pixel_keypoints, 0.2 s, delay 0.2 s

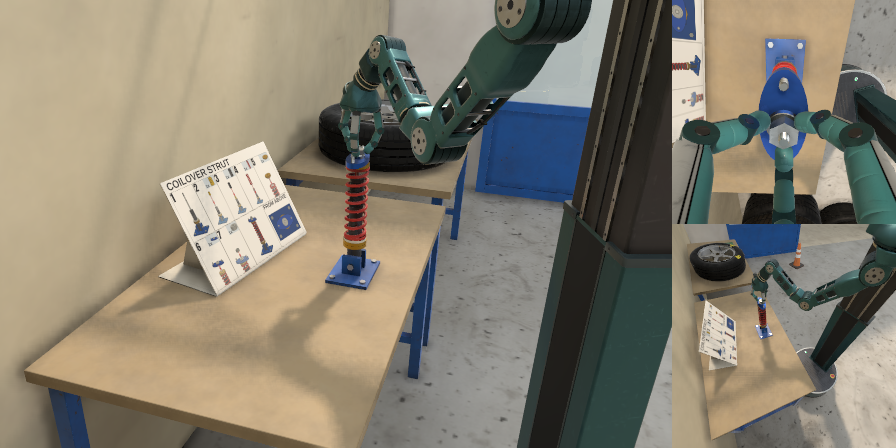R 55 -184 1401, -3 91 41, 70 31 -64, 28, tips 0 -23 153, 17 10 153, -21 12 153. Base. Camera 1450, 2 -91 -41

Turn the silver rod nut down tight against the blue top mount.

R523311500511383495532387505t500497500i501501499m498501499 B500500500
